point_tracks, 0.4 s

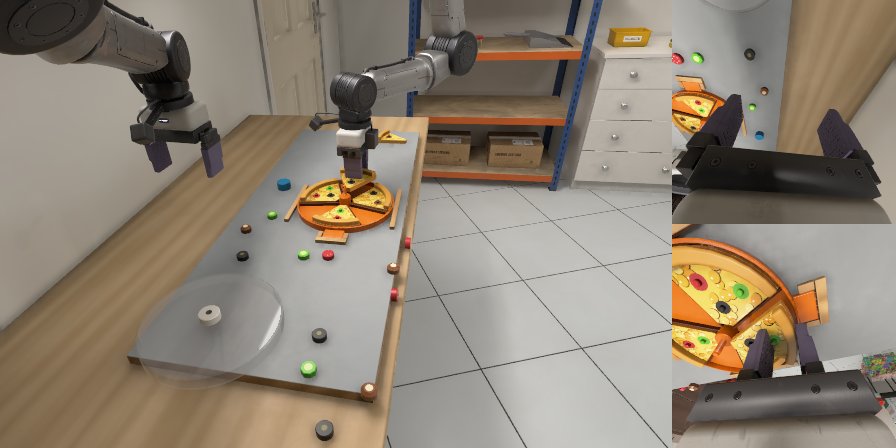R 46 -124 969, 6 84 54, 35 -53 77, 30. L -253 -102 733, 6 84 55, -95 -12 28, 94. Base. Camera 495, -6 -84 -54
0: (353.4, 116.2, 0.904)
1: (352.0, 172.9, 0.949)
2: (359.0, 163.4, 0.988)
10: (167.6, 92.7, 0.667)
11: (158.8, 160.6, 0.749)
12: (215.9, 165.8, 0.717)
base: (0.000, 0.000, 0.000)

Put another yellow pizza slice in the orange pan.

0: (353.8, 125.6, 0.917)
1: (353.2, 179.9, 0.966)
2: (358.6, 172.4, 0.996)
10: (167.5, 92.7, 0.667)
11: (158.7, 160.6, 0.749)
12: (215.9, 165.8, 0.717)
